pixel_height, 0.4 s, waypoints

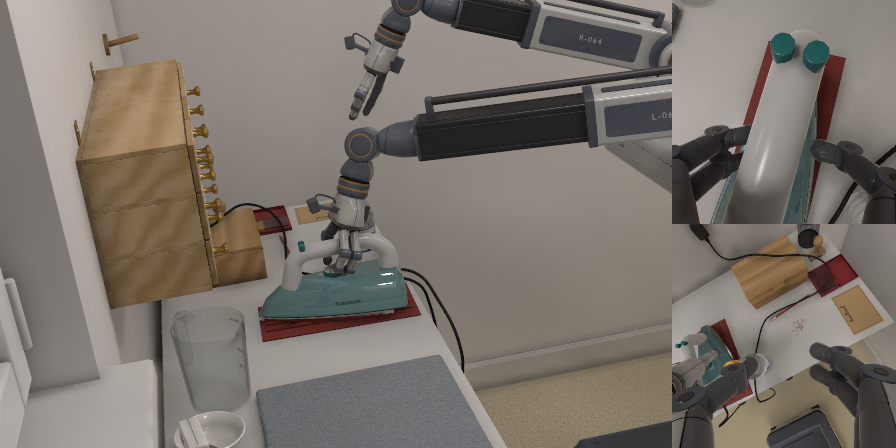R -15 549 1860, -47 88 1, 25 13 96, 49, tips 0 -34 145, 12 33 146, -12 33 146. L -95 778 1599, -35 92 -20, -36 7 93, 45, tips 0 32 130, 12 -30 131, -12 -30 131. Camera 867, -4 39 92, 99 11 0

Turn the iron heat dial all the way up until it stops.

R358108318500500500501t500499500i500501500m500500500 L331268089500500500478t500487500i500512500m500506500
